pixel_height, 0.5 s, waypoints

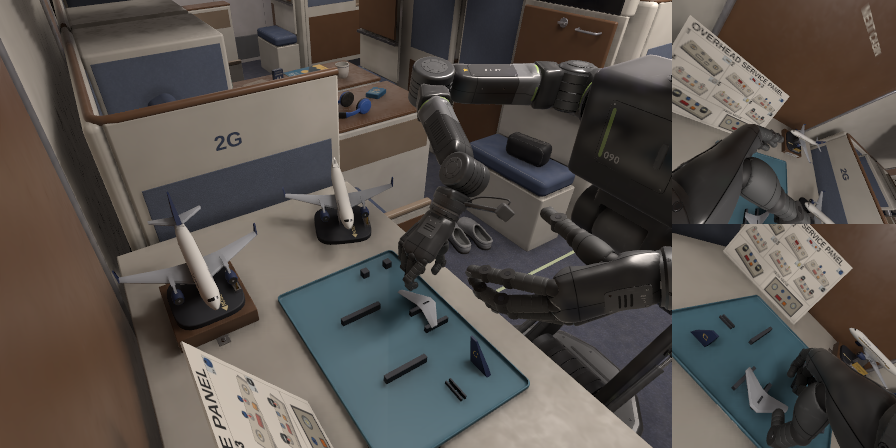R 154 617 620, -3 100 -2, -73 -4 -68, 31, tips 16 15 108, 16 78 107, 6 44 74, -10 40 67, -21 39 60. L 194 328 385, -47 16 86, 80 -34 50, 96, tips 15 12 123, 21 -106 124, 4 -106 125, -13 -107 122, -28 -104 102. Base. Camera 694, -2 60 80, 100 3 0

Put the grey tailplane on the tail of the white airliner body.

R425307011500499499500t500500500i500500500m500500499r500500500l500500500 L513245366500500500500t500500500 B500500500
